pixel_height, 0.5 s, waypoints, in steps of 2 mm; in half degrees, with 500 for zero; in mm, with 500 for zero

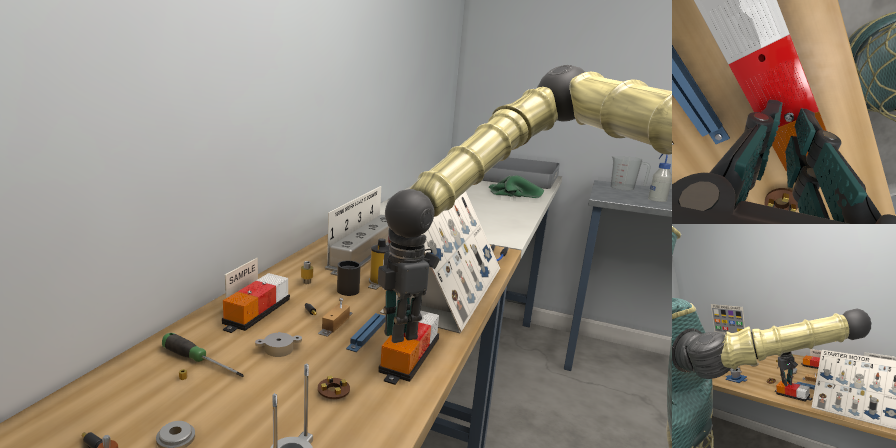R 139 499 911, 0 100 0, 37 0 -93, 17. Camera 1435, 1 31 95, 100 -3 0

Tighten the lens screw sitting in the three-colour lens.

R400328467500501500490
